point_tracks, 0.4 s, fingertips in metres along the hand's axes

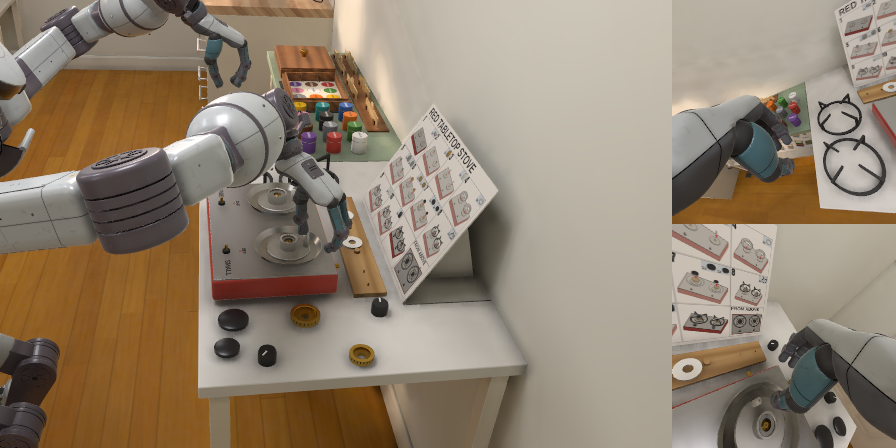R -35 20 1302, -6 84 53, 77 38 -51, 55, tips 21 20 153, 34 96 154, 9 96 154. L -273 -365 1658, -7 84 54, -86 22 -45, 24, tips 21 -36 153, 33 -80 154, 9 -80 155. Base. Camera 843, 8 -84 -53
0: (320.5, 179.7, 1.238)
1: (303.1, 225.8, 1.321)
2: (331.9, 240.5, 1.283)
3 thumb: (0.021, 0.020, 0.153)
4 index: (0.034, 0.096, 0.154)
5 middle: (0.009, 0.096, 0.154)
10: (225.7, 30.9, 1.594)
11: (218.4, 79.4, 1.648)
12: (234.8, 77.3, 1.668)
13 thumb: (0.021, -0.036, 0.153)
14 index: (0.033, -0.080, 0.154)
15 middle: (0.009, -0.080, 0.155)
base: (0.000, 0.000, 0.000)

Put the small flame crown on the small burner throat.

0: (340.8, 213.7, 1.172)
1: (320.4, 260.8, 1.253)
2: (353.3, 275.9, 1.218)
10: (225.7, 30.9, 1.593)
11: (218.4, 79.4, 1.648)
12: (234.7, 77.3, 1.668)
14 index: (0.034, -0.080, 0.155)
